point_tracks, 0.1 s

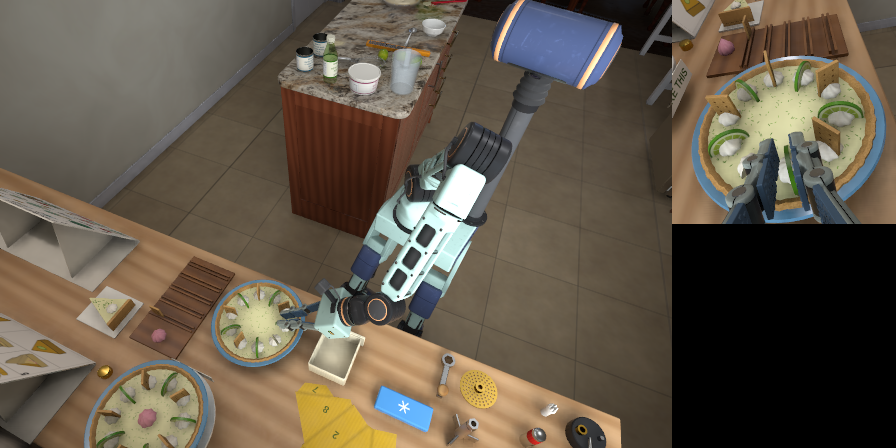R -120 235 952, -79 23 57, 22 -76 61, 14. Base. Camera 979, 3 -62 -78
0: (324.0, 313.5, 0.884)
1: (284.2, 324.5, 0.941)
2: (288.3, 312.0, 0.962)
base: (0.000, 0.000, 0.000)

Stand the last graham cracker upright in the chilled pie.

0: (312.7, 310.4, 0.874)
1: (273.3, 321.2, 0.932)
2: (277.9, 308.7, 0.953)
